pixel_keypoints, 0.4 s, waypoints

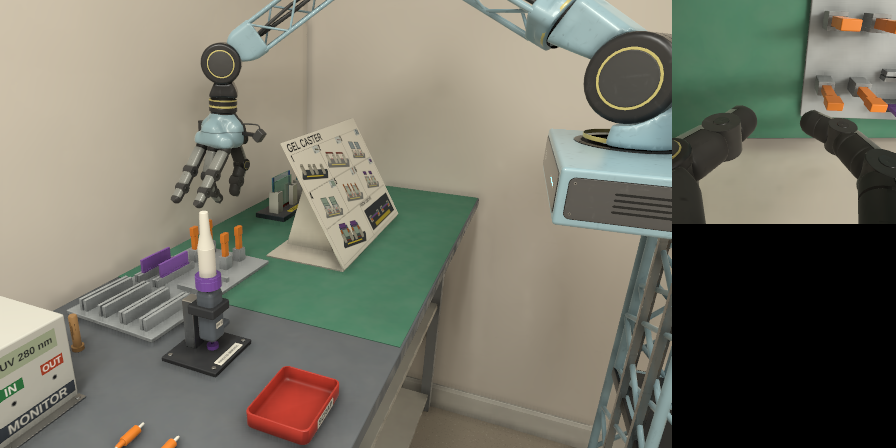R -252 -76 1136, -6 93 35, -43 30 -85, 35, tips 0 -35 176, 30 124 157, 0 24 178, -30 122 159. Base. Camera 468, 3 -94 -34

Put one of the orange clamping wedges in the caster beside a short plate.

R389403390396484393382492398t500507499i500500499m500496500r500503498 B500500500
